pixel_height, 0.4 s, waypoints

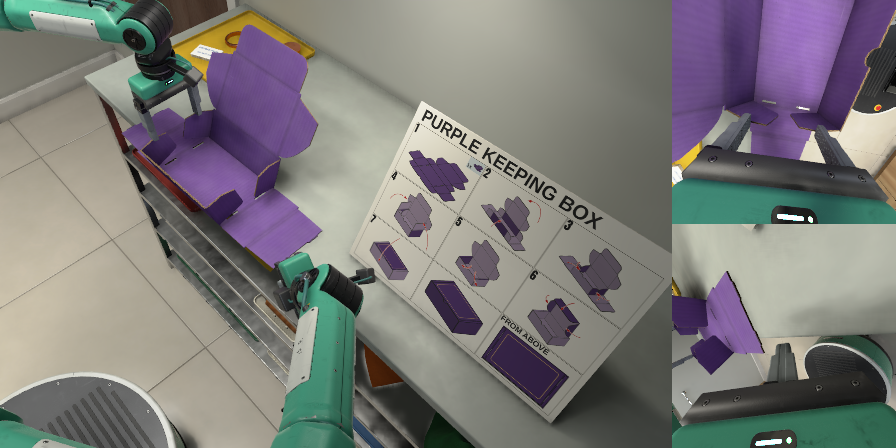R -87 808 508, -38 74 56, 38 67 -63, 0. L -320 716 834, 0 100 1, -69 1 -72, 95. Base. Camera 802, 0 78 62, 100 0 0

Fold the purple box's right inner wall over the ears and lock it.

R276271000500500500500 L175125073498500502501 B500500500
